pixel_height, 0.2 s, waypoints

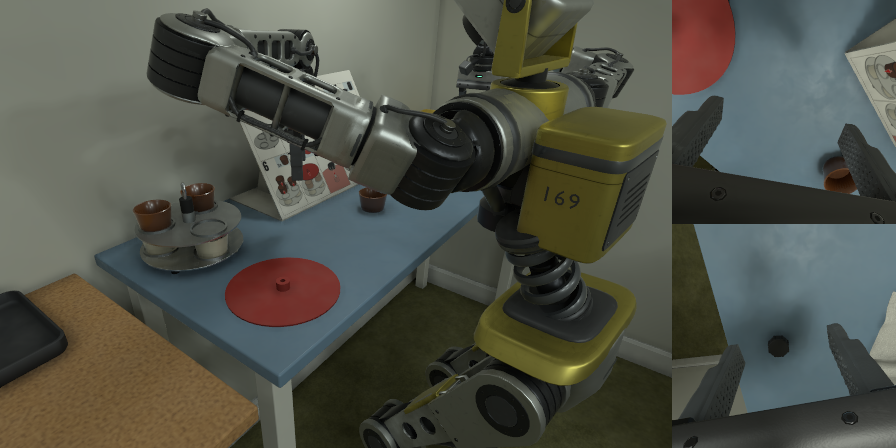R 372 300 1191, 0 100 -1, -85 0 53, 70. L -73 297 819, 0 100 0, -2 0 100, 97. Base. Camera 463, 0 46 89, 100 0 0

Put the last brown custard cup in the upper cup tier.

R479115160501501500500 L315162161500506500500 B500500500
